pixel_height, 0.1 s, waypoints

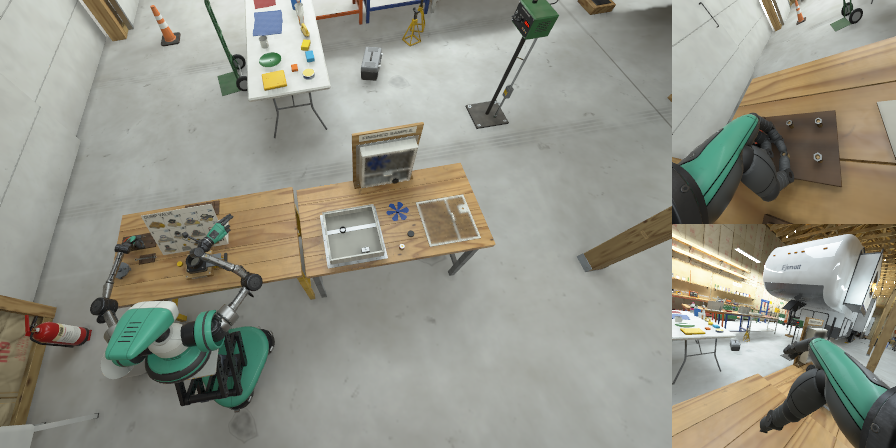R -695 1415 726, 7 73 68, 68 -53 50, 96, tips 15 -12 123, 23 106 124, 7 106 125, -10 40 66, -21 39 60. L -1376 1747 764, 13 99 10, 64 -1 -77, 0, tips 17 -35 106, 19 -55 108, 6 -44 63, -10 -42 57, -21 -41 52. Base. Camera 1757, -6 89 45, 100 7 0

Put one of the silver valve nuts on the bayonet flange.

R223223342500499501500t500500500i500500500m500499500r500500499l501501498 L142243021t501494498i501506497m500500500r500499499l500500500 B500499500
